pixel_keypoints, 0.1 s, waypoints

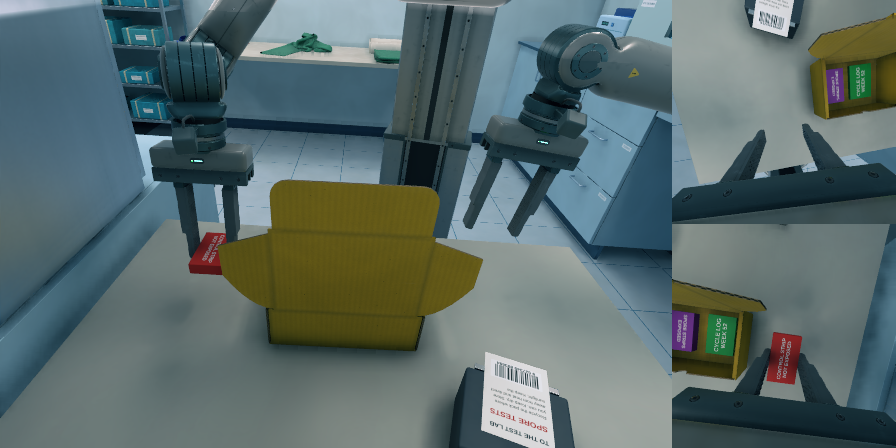R -192 40 587, -5 89 45, -100 -6 0, 49. L 259 -1 615, -18 82 54, -98 -16 -8, 68. Base. Camera 488, 4 -84 -55

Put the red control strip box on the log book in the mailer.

R453434504474542504433538505 L687398500630491500680504500 B500500500
